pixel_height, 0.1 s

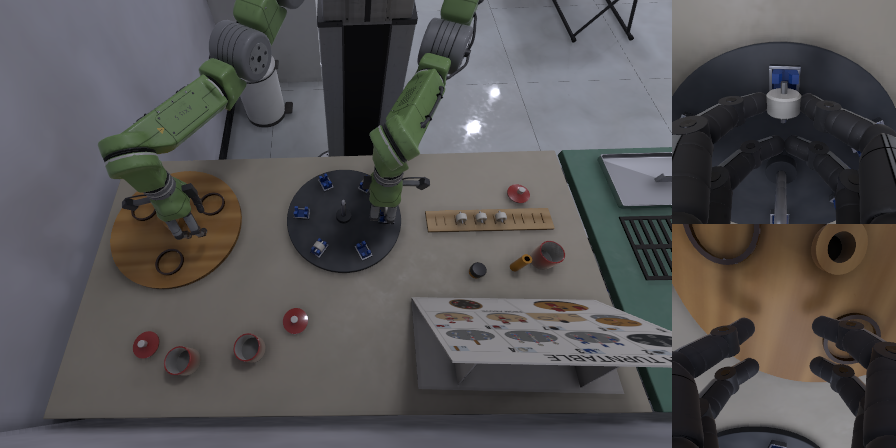R -362 690 341, 0 100 0, -28 0 96, 43, tips 18 -30 147, 18 30 147, -18 29 146, -18 -30 146. L 89 711 377, -1 100 0, -7 0 -100, 21, tips 18 18 147, 18 -19 146, -18 -6 143, -18 8 143. Base. Camera 774, -3 90 43, 100 3 0

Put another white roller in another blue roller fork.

R193220084500500500501i500500500r500500500 L379212048500499500485t500491497i500512496m500501499r500499499 B500500500
